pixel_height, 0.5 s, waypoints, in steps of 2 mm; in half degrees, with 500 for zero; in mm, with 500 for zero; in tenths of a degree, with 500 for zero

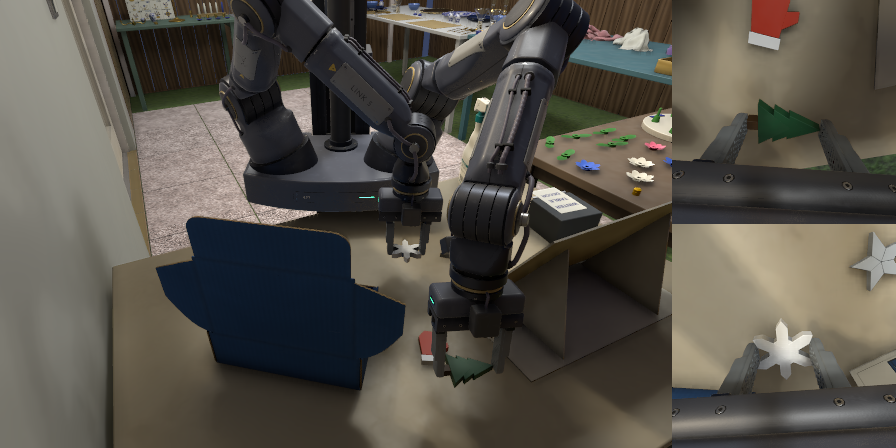R 126 484 640, 1 100 -2, 100 -1 -6, 51. L 174 482 367, 1 98 -21, 100 0 6, 72. Base. Camera 1186, -1 55 83, 100 2 0

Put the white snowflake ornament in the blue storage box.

R352251370494510501492 L447317385500534500492 B500500500
